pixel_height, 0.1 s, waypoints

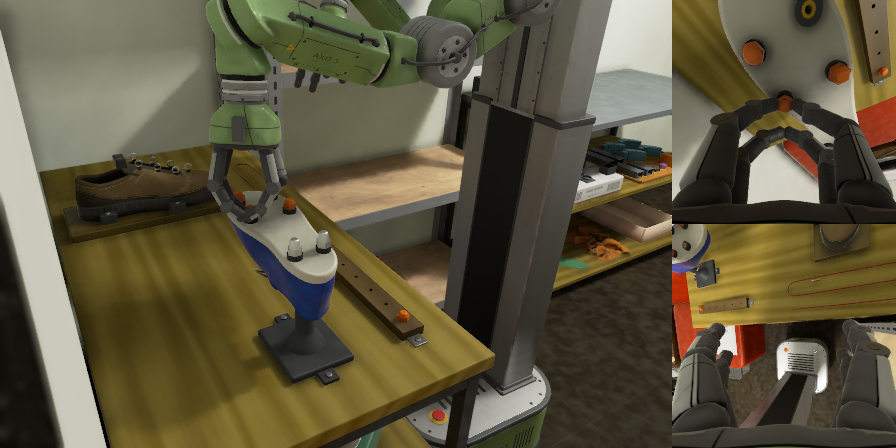R -29 270 1168, -18 87 -45, -44 34 83, 126, tips 18 -74 147, 18 74 147, -18 74 147, -18 -74 147. L -118 343 686, -1 98 -17, 100 0 -7, 11, tips 19 14 146, 18 -13 146, -18 -5 143, -18 6 143. Base. Camera 538, 1 47 88, 100 -2 0

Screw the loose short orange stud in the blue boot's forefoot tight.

R319079268500500500500 L241208196500555500489t500485494i500519491m500511494r500487494 B500500499
